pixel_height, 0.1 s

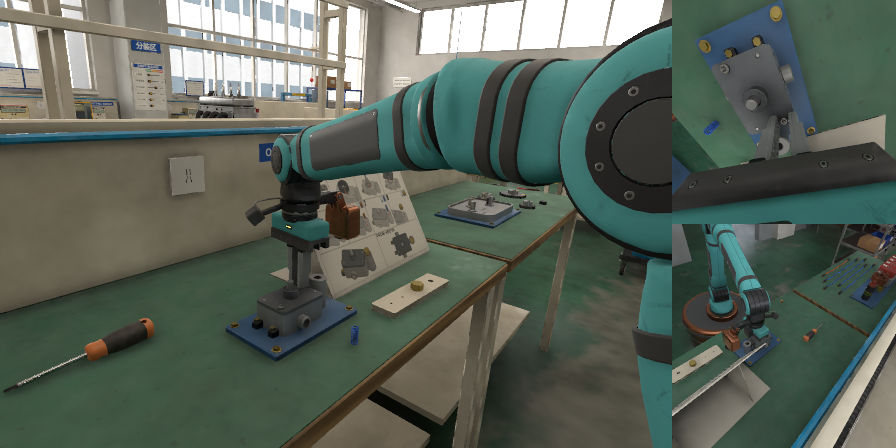R -57 318 704, 0 100 0, -69 0 72, 15. Camera 390, 1 28 96, 100 -4 0

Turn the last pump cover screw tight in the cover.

R298278072500555500485
